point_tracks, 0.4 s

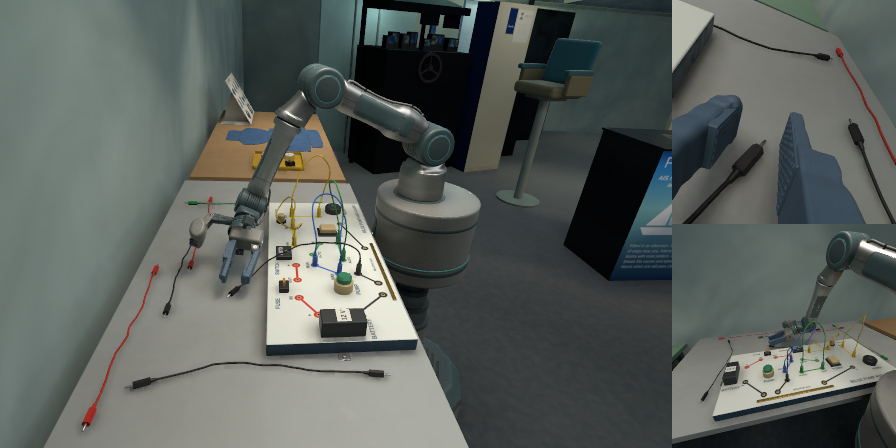R -265 126 1020, -10 73 -67, -98 -18 -6, 34. Base. Camera 629, 7 -90 -44
0: (238.4, 237.6, 1.101)
1: (237.0, 277.0, 1.022)
2: (214.8, 273.1, 1.019)
base: (0.000, 0.000, 0.000)

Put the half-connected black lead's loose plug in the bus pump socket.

0: (239.1, 241.4, 1.104)
1: (237.9, 281.0, 1.025)
2: (215.7, 277.2, 1.022)
